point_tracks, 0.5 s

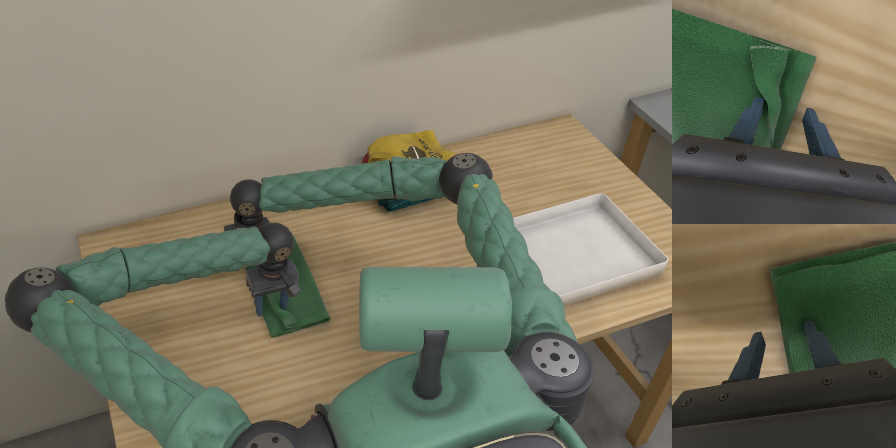R -222 97 1879, -9 76 65, 91 -21 36, 50. L -154 197 1773, -8 75 65, -91 20 -35, 50. Base. Camera 1389, -1 -73 -68
0: (247.5, 225.5, 1.802)
1: (233.6, 264.6, 1.867)
2: (260.1, 258.4, 1.892)
10: (271.7, 270.1, 1.695)
11: (256.2, 309.7, 1.761)
12: (284.1, 302.6, 1.785)
base: (0.000, 0.000, 0.000)

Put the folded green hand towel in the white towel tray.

0: (240.1, 226.1, 1.793)
1: (226.3, 265.3, 1.858)
2: (252.9, 259.1, 1.883)
10: (264.3, 271.0, 1.685)
11: (248.9, 310.8, 1.751)
12: (277.0, 303.7, 1.776)
